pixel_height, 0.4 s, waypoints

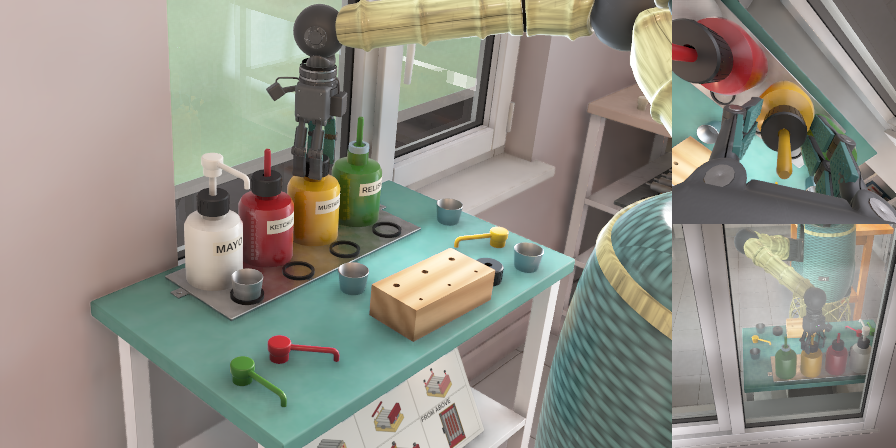R -10 600 1392, 0 100 0, 29 0 96, 64. Camera 751, 2 46 89, 100 -5 0

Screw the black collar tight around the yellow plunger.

R313160150501405500499
